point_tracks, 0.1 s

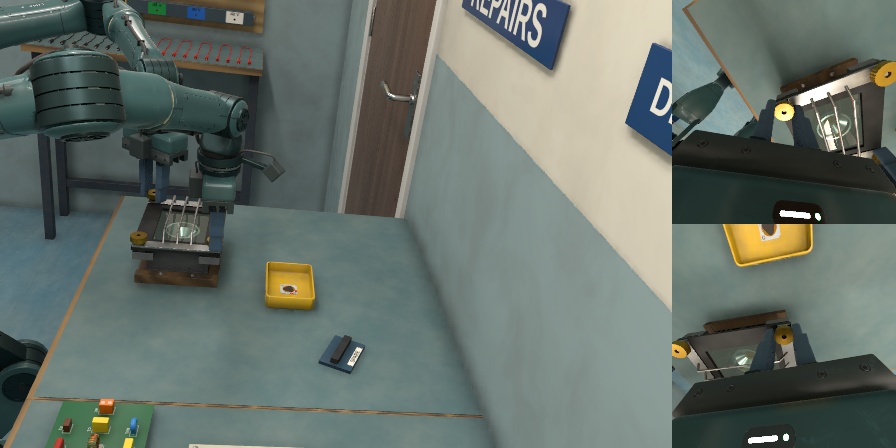R -193 23 1073, -13 88 46, 14 47 -87, 24. L -326 -57 1194, -14 89 43, 85 33 -41, 24. Base. Camera 623, 13 -88 -45
0: (218.7, 169.0, 1.018)
1: (215.1, 230.9, 1.092)
2: (214.7, 244.3, 1.054)
10: (154.4, 127.5, 1.142)
11: (161.9, 195.2, 1.185)
12: (143.7, 187.5, 1.204)
base: (0.000, 0.000, 0.000)

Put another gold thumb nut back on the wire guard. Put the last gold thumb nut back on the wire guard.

0: (218.1, 169.5, 1.019)
1: (219.0, 233.9, 1.087)
2: (208.1, 242.4, 1.058)
10: (154.3, 126.6, 1.143)
11: (156.1, 194.3, 1.183)
12: (150.4, 186.6, 1.208)
